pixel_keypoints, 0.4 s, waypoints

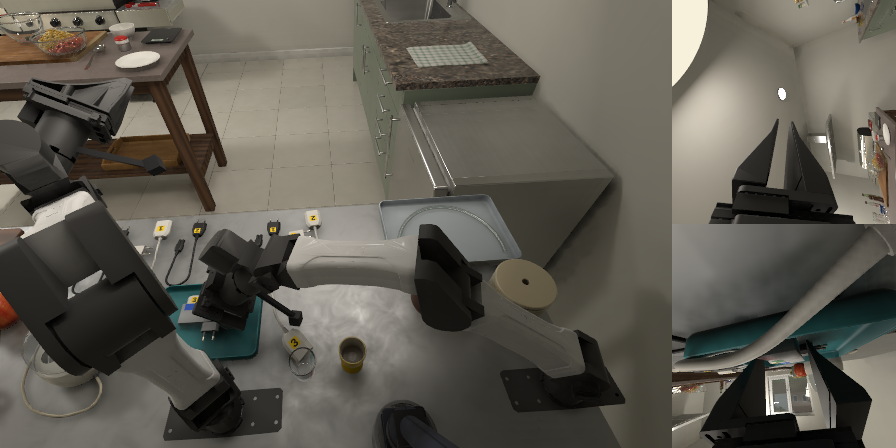R -218 186 677, -67 46 58, -4 76 -65, 56. L -338 -219 524, 22 -93 31, -40 20 89, 15. Camera 640, -3 -67 -74

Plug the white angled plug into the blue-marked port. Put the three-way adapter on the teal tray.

R425592470398601471389647475 L258391500293306500289287500
